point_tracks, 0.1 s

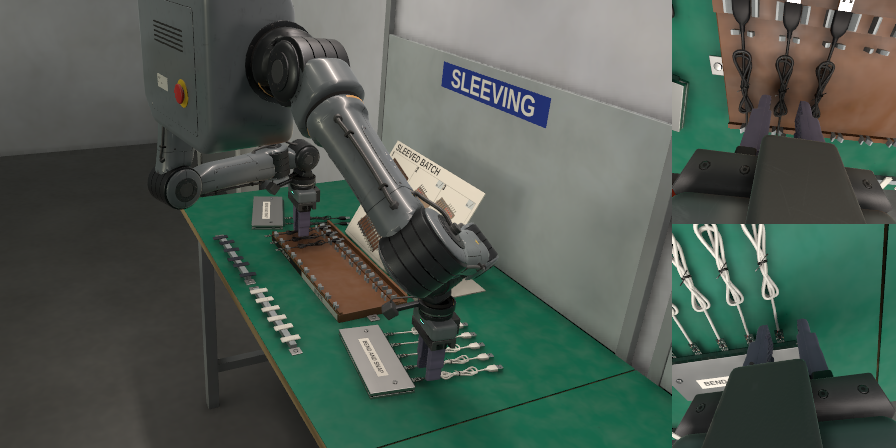R 179 277 1276, -4 91 41, 28 40 -87, 30. L -94 12 1782, -4 91 41, 35 40 -85, 30. Base. Camera 809, 4 -91 -41
0: (434.3, 313.3, 1.227)
1: (422.8, 358.9, 1.298)
2: (433.3, 374.4, 1.254)
10: (301.1, 186.1, 1.733)
11: (303.1, 231.5, 1.761)
12: (297.4, 223.9, 1.804)
base: (0.000, 0.000, 0.000)

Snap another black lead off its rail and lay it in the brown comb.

0: (434.5, 313.2, 1.227)
1: (422.9, 358.8, 1.298)
2: (433.4, 374.3, 1.254)
10: (301.3, 179.4, 1.779)
11: (302.7, 223.7, 1.807)
12: (298.3, 216.4, 1.850)
